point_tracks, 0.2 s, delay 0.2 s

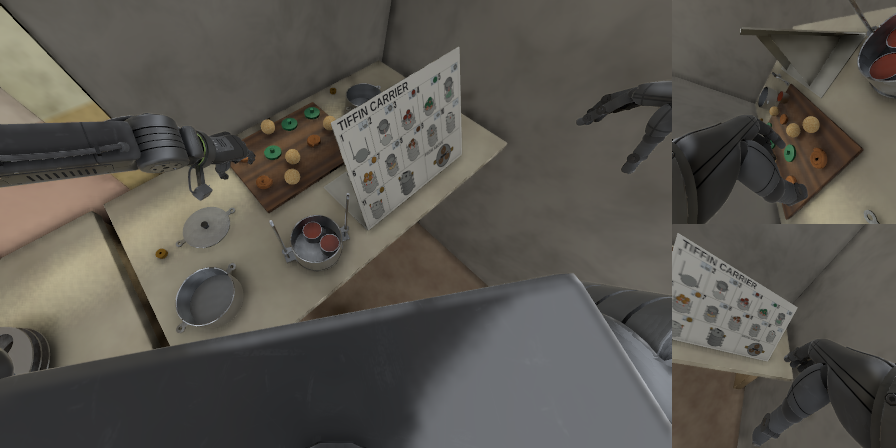R 412 -125 376, 0 46 89, -17 -88 45, 81, tips 13 -11 103, 18 89 104, 3 90 105, -11 90 102, -24 88 86. L -224 -128 566, -22 21 95, -75 59 -30, 35, tips 13 -6 104, 13 -71 105, 5 -36 62, -8 -34 56, -18 -33 50. Base. Camera 613, 0 -46 -89
0: (713.5, 57.3, 0.269)
1: (629.5, 166.1, 0.353)
2: (585.1, 117.9, 0.398)
3: (0.013, -0.011, 0.103)
4: (0.018, 0.089, 0.104)
5: (0.003, 0.090, 0.105)
6: (-0.011, 0.090, 0.102)
7: (-0.024, 0.088, 0.086)
10: (226.7, 139.1, 0.452)
11: (226.6, 173.5, 0.558)
12: (247.5, 161.0, 0.574)
13: (0.013, -0.006, 0.104)
14: (0.013, -0.071, 0.105)
15: (0.005, -0.036, 0.062)
16: (-0.008, -0.034, 0.056)
17: (-0.018, -0.033, 0.050)
base: (0.000, 0.000, 0.000)

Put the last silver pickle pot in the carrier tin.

0: (713.3, 57.2, 0.269)
1: (629.4, 166.0, 0.353)
2: (585.0, 117.9, 0.398)
10: (189.7, 128.7, 0.530)
11: (201.9, 169.4, 0.630)
12: (219.2, 156.3, 0.650)
13: (0.012, -0.006, 0.104)
14: (0.013, -0.072, 0.105)
16: (-0.008, -0.034, 0.055)
